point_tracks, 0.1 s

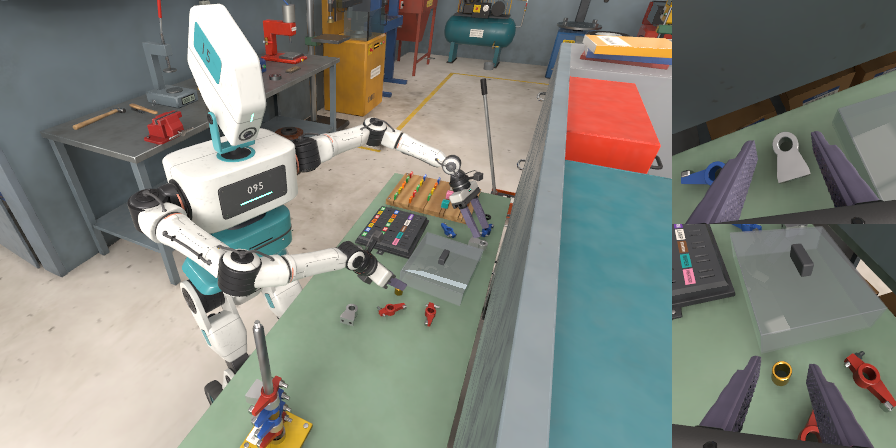R 184 174 1222, 57 35 74, 57 48 -67, 53. L 521 20 1425, 45 88 16, -65 44 -62, 62. Base. Camera 917, 0 -82 -58
0: (375.2, 268.8, 1.133)
1: (386.7, 272.7, 1.246)
2: (402.5, 286.1, 1.198)
10: (466.4, 198.8, 1.406)
11: (474.6, 233.7, 1.399)
12: (484.3, 223.4, 1.450)
base: (0.000, 0.000, 0.000)

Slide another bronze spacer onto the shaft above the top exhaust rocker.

0: (378.0, 272.6, 1.151)
1: (389.1, 276.0, 1.264)
2: (404.7, 289.4, 1.216)
10: (466.4, 198.9, 1.406)
11: (474.7, 233.8, 1.399)
12: (484.3, 223.4, 1.450)
